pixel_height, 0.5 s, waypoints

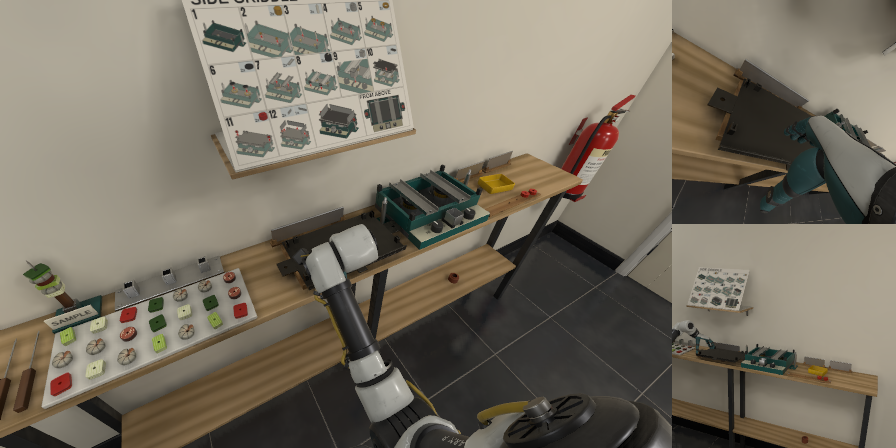R 15 575 502, 5 100 8, -16 -8 98, 96, tips 15 -10 124, 21 103 125, 4 104 125, -12 105 122, -28 102 104. Base. Head -28 40. Camera 662, 0 65 76, 100 -1 0

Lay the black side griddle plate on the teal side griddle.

R347257075497558505500t500500500i500500500m500500500r500500500l500502499 B500500500
